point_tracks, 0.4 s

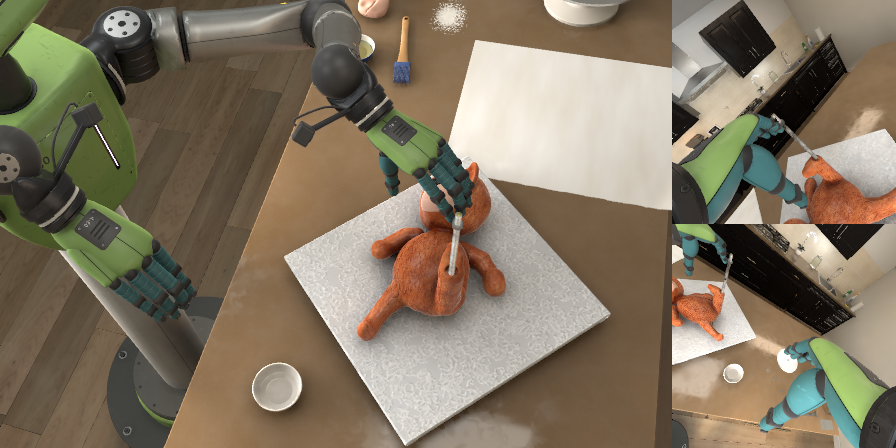R -233 64 883, 8 53 84, 88 37 -31, 96, tips 15 -12 123, 21 106 124, 4 106 125, -13 107 122, -28 104 102. L 125 -33 1031, 33 68 66, -67 -33 67, 96, tips 15 12 123, 19 -102 125, 4 -107 125, -12 -107 122, -28 -104 102. Camera 1183, -8 -53 -84
0: (114.0, 223.0, 0.782)
1: (110.4, 256.4, 0.901)
2: (184.7, 292.8, 0.865)
3: (0.015, -0.012, 0.123)
4: (0.021, 0.106, 0.124)
5: (0.004, 0.106, 0.125)
6: (-0.013, 0.107, 0.122)
7: (-0.028, 0.104, 0.102)
10: (399.4, 137.3, 0.952)
11: (392.6, 188.4, 1.070)
12: (452.7, 212.8, 0.993)
13: (0.015, 0.012, 0.123)
14: (0.019, -0.102, 0.125)
15: (0.004, -0.107, 0.125)
16: (-0.012, -0.107, 0.122)
17: (-0.028, -0.104, 0.102)

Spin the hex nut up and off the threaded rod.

0: (113.3, 223.9, 0.781)
1: (109.8, 257.1, 0.901)
2: (184.1, 293.7, 0.865)
10: (378.9, 146.3, 0.946)
11: (374.6, 196.6, 1.064)
12: (433.3, 222.1, 0.986)
14: (0.021, -0.106, 0.124)
16: (-0.013, -0.107, 0.122)
